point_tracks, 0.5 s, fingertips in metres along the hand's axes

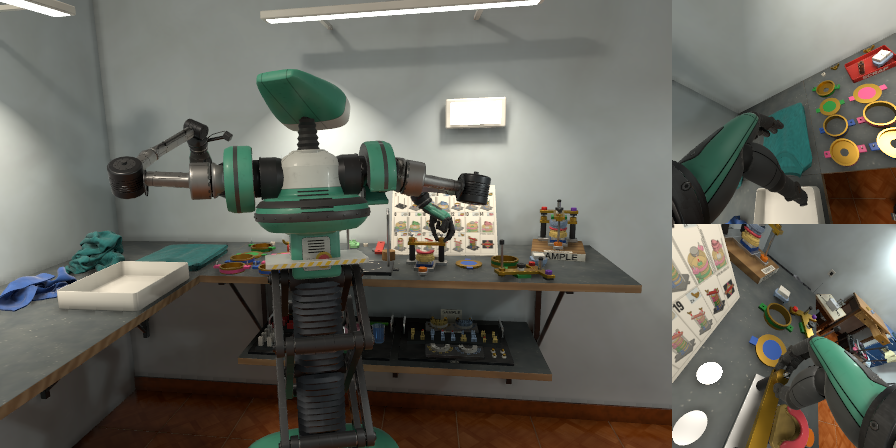R 390 52 1895, 3 98 20, 94 4 -33, 16, tips 14 32 124, 24 63 126, 5 64 125, -10 42 56, -22 42 51. L -458 -140 1816, 2 98 18, 16 18 -97, 96, tips 15 12 123, 21 -106 124, 4 -106 125, -13 -107 122, -28 -104 102. Base. Camera 523, -3 -98 -19
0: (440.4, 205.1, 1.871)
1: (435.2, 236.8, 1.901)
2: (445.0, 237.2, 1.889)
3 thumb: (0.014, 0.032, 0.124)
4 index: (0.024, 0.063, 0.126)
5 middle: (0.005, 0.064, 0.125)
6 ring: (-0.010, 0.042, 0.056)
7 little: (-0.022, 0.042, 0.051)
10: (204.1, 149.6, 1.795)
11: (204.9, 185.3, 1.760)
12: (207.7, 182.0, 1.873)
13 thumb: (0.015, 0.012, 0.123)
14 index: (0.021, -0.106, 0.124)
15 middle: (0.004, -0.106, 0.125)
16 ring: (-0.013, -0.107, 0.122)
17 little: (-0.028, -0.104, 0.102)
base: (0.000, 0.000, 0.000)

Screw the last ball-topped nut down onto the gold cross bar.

0: (440.6, 205.2, 1.871)
1: (437.3, 237.0, 1.898)
2: (443.1, 237.3, 1.891)
3 thumb: (0.019, 0.048, 0.118)
4 index: (0.021, 0.050, 0.121)
5 middle: (0.006, 0.054, 0.121)
6 ring: (-0.010, 0.043, 0.055)
7 little: (-0.021, 0.042, 0.051)
10: (204.1, 149.5, 1.795)
11: (204.8, 185.2, 1.760)
12: (207.7, 181.9, 1.873)
